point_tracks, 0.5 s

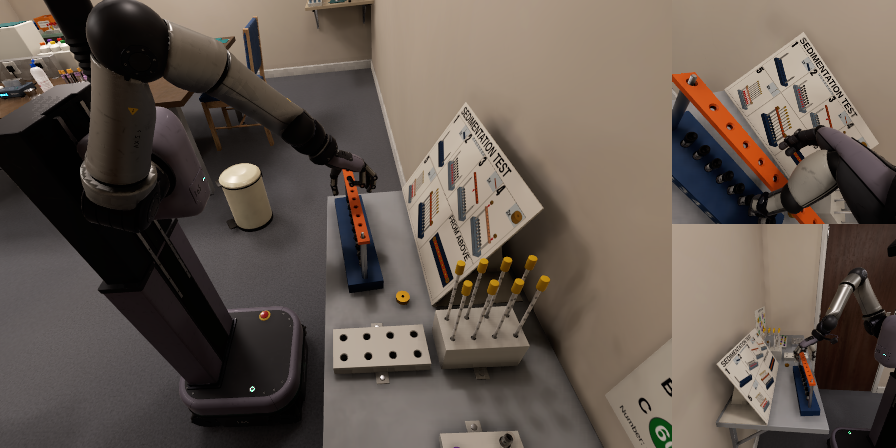R 38 -81 767, 12 74 67, 99 -15 0, 63, tips 13 0 104, 20 74 105, 5 76 105, -8 34 55. Base. Camera 1437, -9 -73 -67
0: (346.9, 141.0, 0.687)
1: (334.0, 190.7, 0.767)
2: (369.4, 185.2, 0.767)
3: (0.013, 0.000, 0.104)
4: (0.020, 0.074, 0.105)
5: (0.005, 0.076, 0.105)
6: (-0.008, 0.034, 0.055)
base: (0.000, 0.000, 0.000)

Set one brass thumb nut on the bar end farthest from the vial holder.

0: (356.5, 138.3, 0.665)
1: (346.2, 189.2, 0.745)
2: (374.4, 184.5, 0.746)
3: (0.013, 0.012, 0.104)
4: (0.020, 0.067, 0.105)
5: (0.005, 0.069, 0.105)
6: (-0.008, 0.034, 0.056)
